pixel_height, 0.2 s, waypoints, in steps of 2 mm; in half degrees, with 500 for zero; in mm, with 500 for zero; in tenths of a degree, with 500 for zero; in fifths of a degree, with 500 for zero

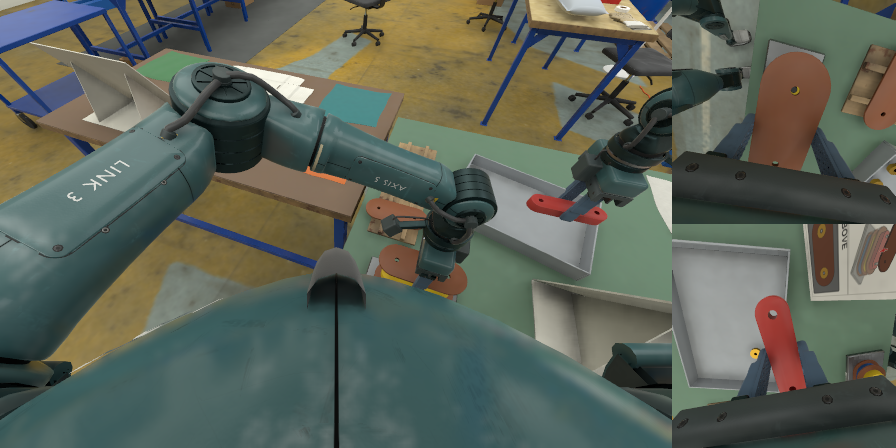R 463 399 320, 0 100 0, -32 0 -95, 35. L 169 460 216, 0 100 0, 35 0 94, 71. Base. Head 0 55. Camera 1419, 0 82 57, 100 0 0

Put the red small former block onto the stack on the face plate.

R567206510500500500465 L421268477500500500496 B500500500 E500500
